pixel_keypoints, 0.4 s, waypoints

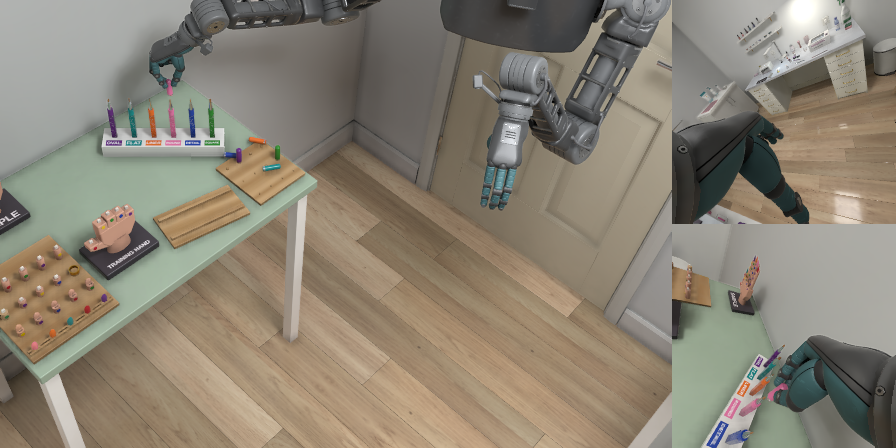R -409 -348 2003, -9 63 77, -100 -3 -9, 4, tips 15 36 124, 23 55 126, 6 55 126, -10 43 56. L 307 -85 1635, -7 65 76, 19 -74 65, 96, tips 15 12 123, 21 -106 124, 4 -106 125, -13 -107 122. Base. Camera 2301, 7 -65 -76

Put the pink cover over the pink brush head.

R329231501337290501330289501t500512496i499494498m500493497r500499500 L665370500 B500500500
